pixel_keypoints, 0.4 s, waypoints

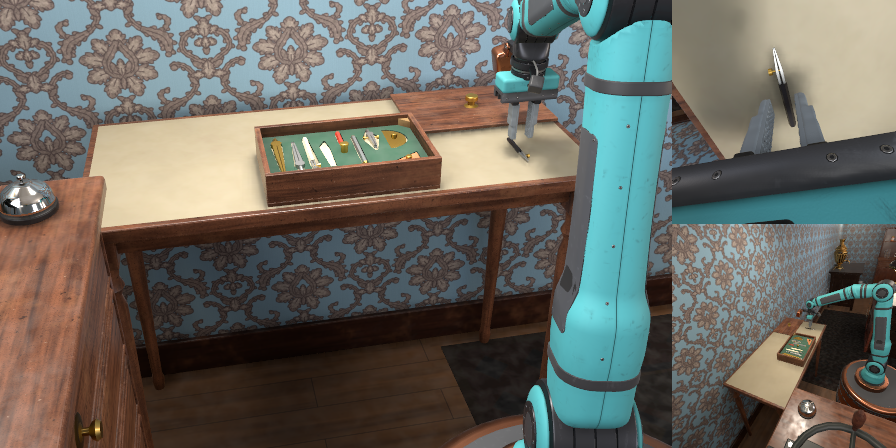R 365 -183 1489, 2 85 53, -98 11 -14, 24. Camera 688, -2 -85 -53

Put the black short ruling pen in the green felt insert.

R686297510
